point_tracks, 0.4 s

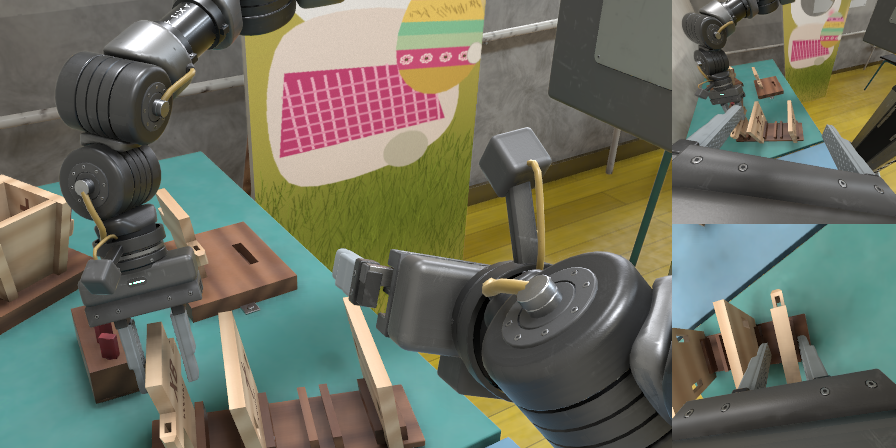R -173 153 764, 21 95 21, -97 24 -10, 38. L 64 38 506, -21 -10 97, 96 16 22, 110. Base. Camera 617, 0 -88 -48
0: (135.3, 262.1, 0.739)
1: (194.4, 365.2, 0.767)
2: (138.9, 379.7, 0.761)
10: (506.3, 319.2, 0.389)
11: (516.5, 292.0, 0.520)
12: (337.8, 264.6, 0.491)
base: (0.000, 0.000, 0.000)

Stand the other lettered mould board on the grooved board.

0: (135.4, 262.2, 0.740)
1: (176.5, 369.9, 0.766)
2: (157.2, 374.9, 0.764)
10: (505.9, 319.4, 0.389)
11: (516.2, 292.2, 0.520)
12: (337.4, 264.8, 0.491)
